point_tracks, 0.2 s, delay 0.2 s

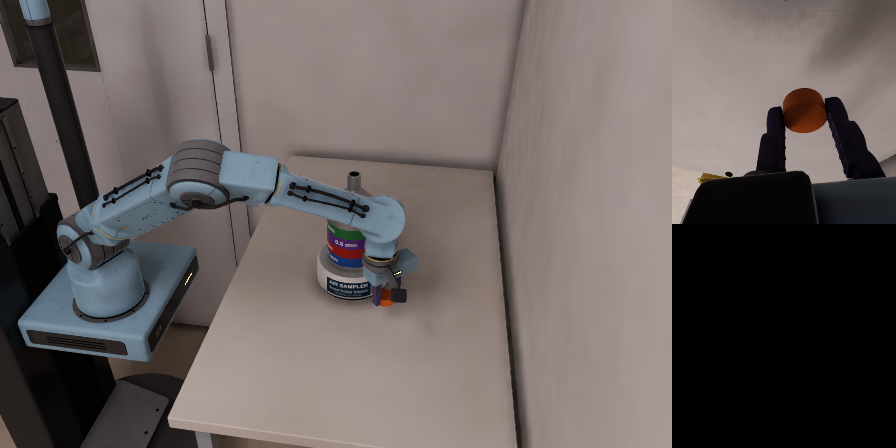R 85 147 1214, 1 82 58, 86 -30 41, 33. Base. Camera 890, 0 -82 -58
0: (380.0, 249.3, 1.145)
1: (366.7, 301.7, 1.203)
2: (388.9, 292.5, 1.225)
base: (0.000, 0.000, 0.000)

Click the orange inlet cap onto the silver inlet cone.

0: (373.9, 200.0, 1.114)
1: (367.5, 253.6, 1.180)
2: (376.3, 250.2, 1.188)
